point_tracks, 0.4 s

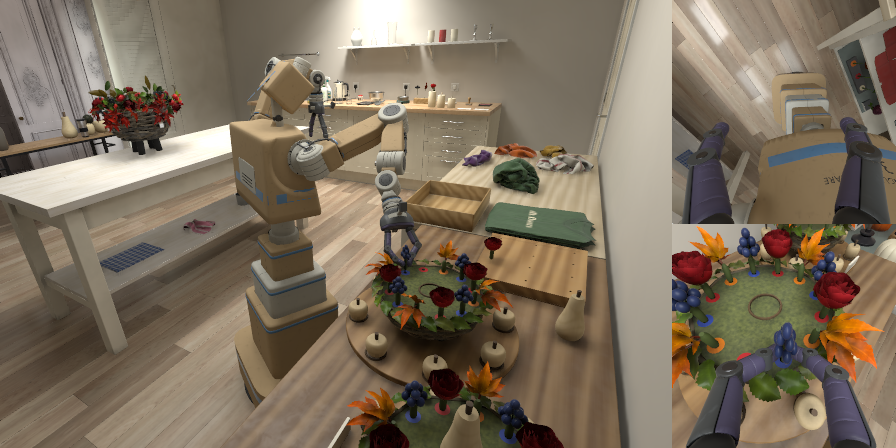R 182 98 988, 13 90 -42, -99 9 -12, 2, tips 0 -9 145, 0 10 145. L -77 -379 1635, 4 91 42, 49 35 -80, 126, tips 0 75 146, 0 -74 147. Base. Camera 648, -4 -91 -42
0: (395.2, 219.7, 1.039)
1: (408.5, 260.2, 0.990)
2: (400.4, 261.1, 0.987)
3: (0.000, -0.009, 0.145)
4: (0.000, 0.010, 0.145)
10: (315.7, 106.7, 1.585)
11: (325.1, 138.3, 1.577)
12: (309.9, 132.8, 1.694)
13: (0.000, 0.075, 0.146)
14: (0.000, -0.074, 0.147)
base: (0.000, 0.000, 0.000)

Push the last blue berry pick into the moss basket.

0: (395.0, 225.5, 1.047)
1: (407.9, 266.0, 0.997)
2: (400.6, 266.8, 0.995)
3: (0.000, 0.000, 0.140)
4: (0.000, -0.006, 0.138)
10: (315.5, 106.7, 1.587)
11: (324.9, 138.2, 1.578)
12: (309.7, 132.8, 1.695)
